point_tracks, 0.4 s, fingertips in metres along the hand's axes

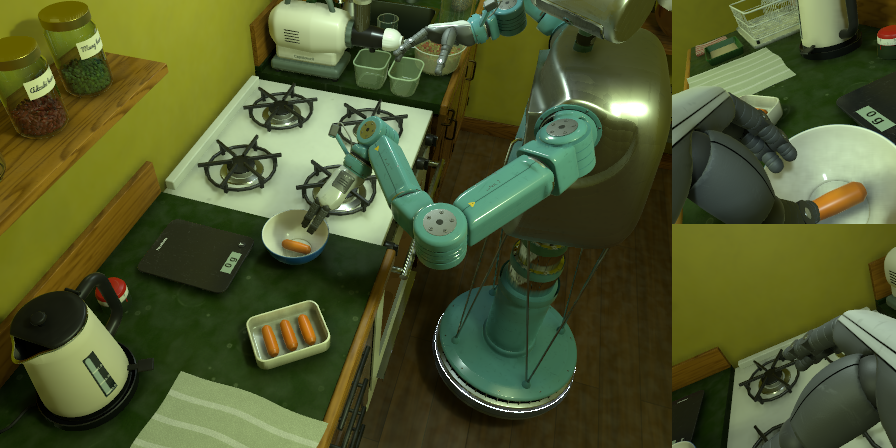R 185 -364 1273, -62 78 -11, -69 -47 55, 96, tips 15 -12 123, 21 106 124, 4 106 125. L -49 -14 1229, -43 57 69, 37 -59 72, 38, tips 15 -20 124, 21 -73 125, 4 -73 125. Camera 982, -1 -70 -72
0: (449.2, 21.4, 1.287)
1: (437.8, 69.1, 1.241)
2: (397.9, 53.0, 1.305)
3 thumb: (0.015, -0.012, 0.123)
4 index: (0.021, 0.106, 0.124)
5 middle: (0.004, 0.106, 0.125)
10: (336.5, 182.0, 1.146)
11: (317.4, 208.9, 1.250)
12: (307.0, 224.5, 1.209)
13 thumb: (0.015, -0.020, 0.124)
14 index: (0.021, -0.073, 0.125)
15 middle: (0.004, -0.073, 0.125)

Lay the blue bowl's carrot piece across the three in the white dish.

10: (324.5, 198.2, 1.174)
11: (306.8, 223.4, 1.277)
12: (296.4, 239.1, 1.236)
